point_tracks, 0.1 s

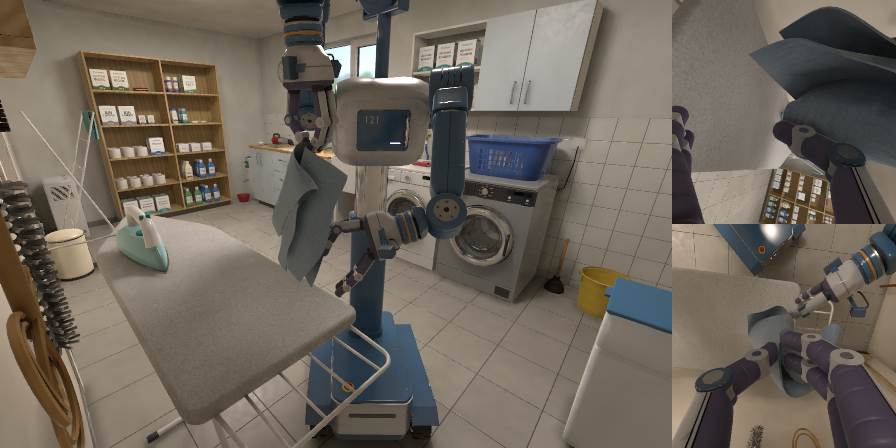R -42 -140 536, 5 91 41, 81 21 -55, 0, tips 0 -11 146, 12 6 147, -12 6 147. L -23 53 599, -95 28 14, -31 -90 -31, 72, tips 0 -1 140, 12 -90 138, -12 -90 138. Camera 1296, 0 -94 -34
0: (304.8, 65.1, 0.487)
1: (306.6, 142.0, 0.542)
2: (315.5, 142.8, 0.531)
3: (0.000, -0.011, 0.146)
4: (0.012, 0.006, 0.147)
5: (-0.012, 0.006, 0.147)
10: (383.4, 233.2, 0.582)
11: (315.6, 229.1, 0.585)
12: (330.8, 270.2, 0.613)
13: (0.000, -0.001, 0.140)
14: (0.012, -0.090, 0.138)
15: (-0.012, -0.090, 0.138)

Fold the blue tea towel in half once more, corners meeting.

0: (304.9, 59.5, 0.483)
1: (306.7, 137.5, 0.539)
2: (315.6, 138.1, 0.528)
3: (0.000, 0.016, 0.131)
4: (0.012, -0.014, 0.137)
5: (-0.012, -0.014, 0.136)
10: (383.2, 235.0, 0.585)
11: (315.9, 231.0, 0.588)
12: (330.9, 271.6, 0.616)
14: (0.012, -0.090, 0.139)
15: (-0.012, -0.090, 0.139)
